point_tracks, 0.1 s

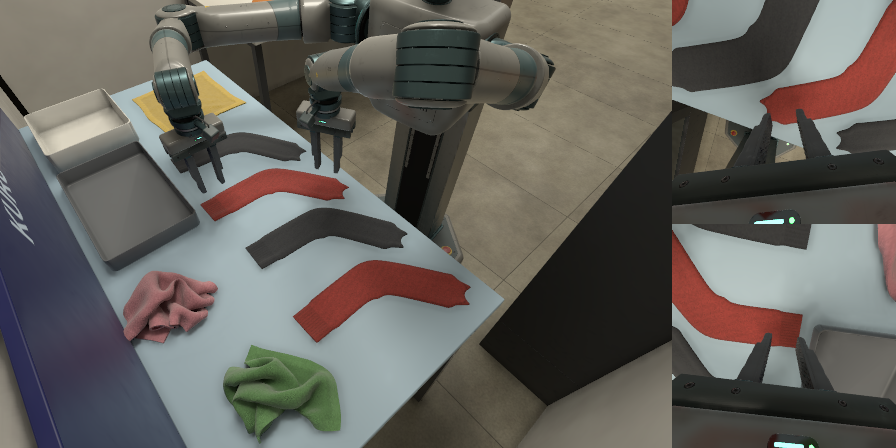R -311 -104 931, 0 62 79, -77 51 -40, 40. L -22 -153 970, 0 62 78, -95 -24 19, 40. Base. Camera 765, 0 -62 -79
0: (196.0, 143.5, 0.836)
1: (220.8, 175.8, 0.943)
2: (199.2, 186.9, 0.919)
10: (325.5, 125.9, 0.875)
11: (315.4, 161.5, 0.975)
12: (337.4, 166.5, 0.964)
base: (0.000, 0.000, 0.000)

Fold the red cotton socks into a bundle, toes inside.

0: (198.0, 153.3, 0.861)
1: (222.0, 183.6, 0.968)
2: (201.0, 194.8, 0.944)
10: (328.0, 136.0, 0.901)
11: (318.0, 169.8, 1.000)
12: (339.4, 174.5, 0.989)
